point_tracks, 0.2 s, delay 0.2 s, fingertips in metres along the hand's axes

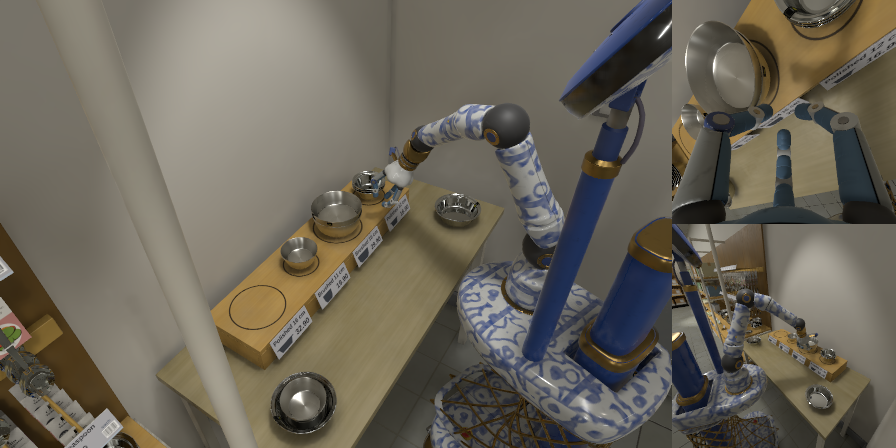R 149 -84 1491, -39 61 69, 88 46 9, 30, tips 0 -23 146, 20 11 147, -20 11 146. Camera 1107, -5 -76 -65
0: (400.7, 170.1, 1.408)
1: (375.3, 192.7, 1.488)
2: (389.1, 200.0, 1.493)
3 thumb: (0.000, -0.023, 0.146)
4 index: (0.020, 0.011, 0.147)
5 middle: (-0.020, 0.011, 0.146)

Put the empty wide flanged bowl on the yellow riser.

0: (434.8, 176.8, 1.430)
1: (407.0, 193.9, 1.519)
2: (419.3, 203.3, 1.521)
